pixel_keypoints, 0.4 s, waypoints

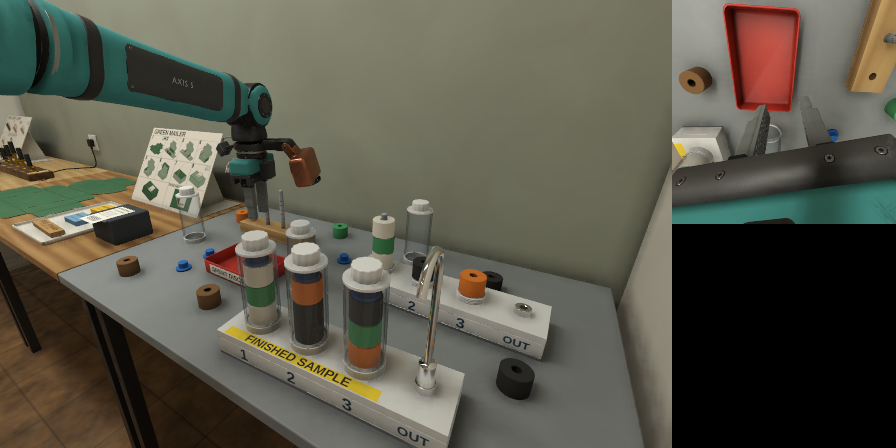R -177 -31 751, 1 93 37, 29 -36 89, 36. Camera 396, -1 -93 -37

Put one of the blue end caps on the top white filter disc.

R366448619368523614378509609
